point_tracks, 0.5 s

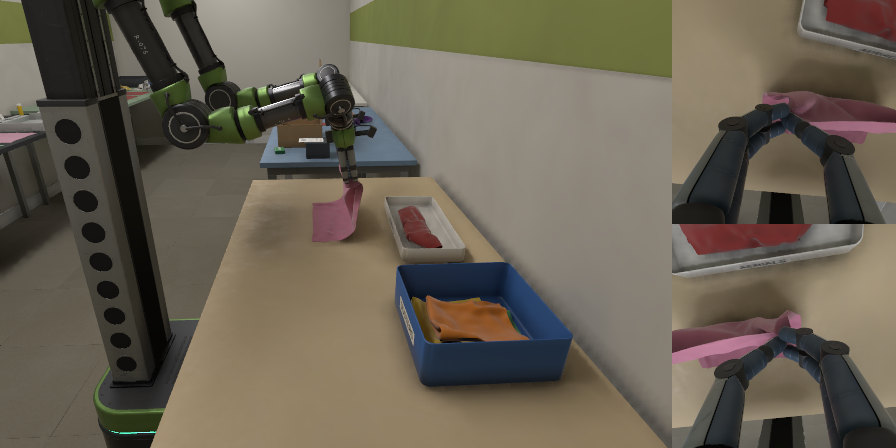R 39 -126 1141, 16 90 41, -2 42 -91, 0, tips 0 -6 145, 12 3 146, -12 5 146. L 26 -217 1350, 16 90 41, 12 39 -91, 0, tips 0 6 144, 12 -3 145, -12 -4 146. Base. Camera 524, 0 -91 -40
0: (342.5, 131.9, 1.092)
1: (349.4, 174.9, 1.150)
2: (349.5, 177.3, 1.132)
3: (0.000, -0.006, 0.145)
4: (0.012, 0.003, 0.146)
5: (-0.012, 0.005, 0.146)
10: (337.2, 116.4, 1.302)
11: (343.6, 155.1, 1.341)
12: (342.8, 153.6, 1.359)
13: (0.000, 0.006, 0.144)
14: (0.012, -0.003, 0.145)
15: (-0.012, -0.004, 0.146)
base: (0.000, 0.000, 0.000)

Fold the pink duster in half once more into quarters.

0: (366.0, 146.2, 1.110)
1: (369.1, 188.2, 1.169)
2: (369.7, 190.7, 1.150)
3: (0.000, 0.022, 0.128)
4: (0.012, -0.017, 0.135)
5: (-0.012, -0.016, 0.135)
10: (357.2, 128.5, 1.321)
11: (360.7, 166.6, 1.360)
12: (359.7, 164.9, 1.379)
13: (0.000, -0.021, 0.128)
14: (0.012, 0.017, 0.135)
15: (-0.012, 0.017, 0.135)
